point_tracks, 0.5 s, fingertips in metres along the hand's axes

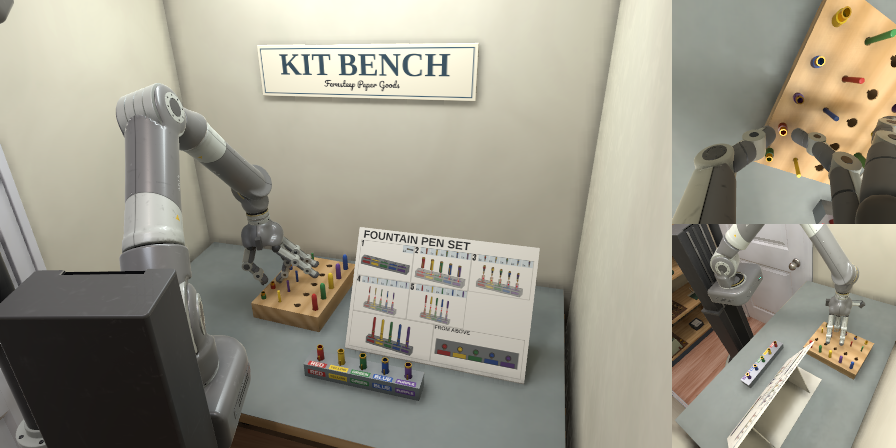R -179 146 1475, 13 89 44, 99 -11 -8, 20, tips 0 -23 175, 30 121 160, 0 20 178, -30 125 157. Base. Camera 875, -6 -89 -45
0: (262.2, 237.7, 1.422)
1: (263.5, 276.1, 1.476)
2: (277.7, 274.6, 1.473)
3 thumb: (0.000, -0.023, 0.175)
4 index: (0.030, 0.121, 0.160)
5 middle: (0.000, 0.020, 0.178)
6 ring: (-0.030, 0.125, 0.157)
base: (0.000, 0.000, 0.000)

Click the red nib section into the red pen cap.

0: (262.8, 241.8, 1.426)
1: (267.0, 279.6, 1.481)
2: (275.5, 278.7, 1.479)
3 thumb: (0.000, -0.016, 0.176)
4 index: (0.030, 0.125, 0.156)
5 middle: (0.000, 0.011, 0.178)
6 ring: (-0.030, 0.124, 0.157)
